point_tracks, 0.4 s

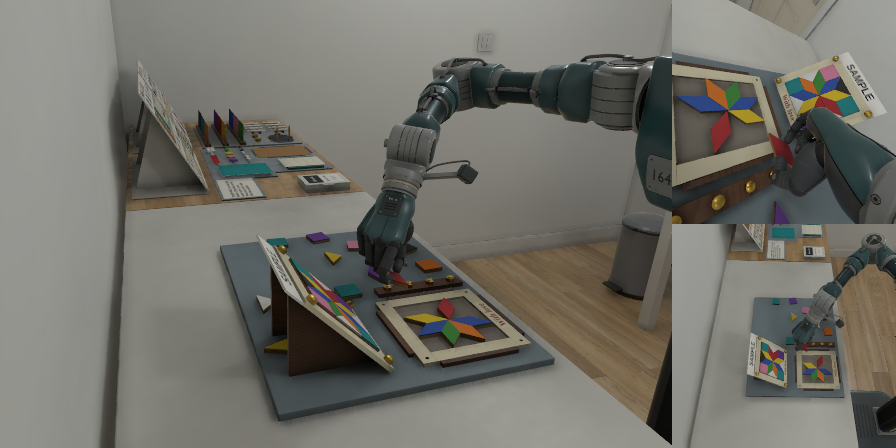R 90 90 902, -3 93 37, -43 33 -84, 12, tips 18 28 107, 17 64 108, 7 44 64, -10 41 58, -22 41 52. Base. Camera 1287, 2 -93 -37
0: (395.0, 209.1, 0.858)
1: (393.4, 274.3, 0.916)
2: (386.7, 282.3, 0.889)
3: (0.018, 0.028, 0.107)
4: (0.017, 0.064, 0.108)
5: (0.007, 0.044, 0.064)
6: (-0.010, 0.041, 0.058)
7: (-0.022, 0.041, 0.052)
base: (0.000, 0.000, 0.000)

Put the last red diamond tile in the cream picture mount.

0: (432.7, 225.7, 0.829)
1: (428.8, 293.7, 0.881)
2: (425.0, 299.3, 0.865)
3: (0.017, 0.030, 0.105)
4: (0.018, 0.060, 0.106)
5: (0.007, 0.045, 0.064)
6: (-0.010, 0.042, 0.058)
7: (-0.021, 0.040, 0.053)
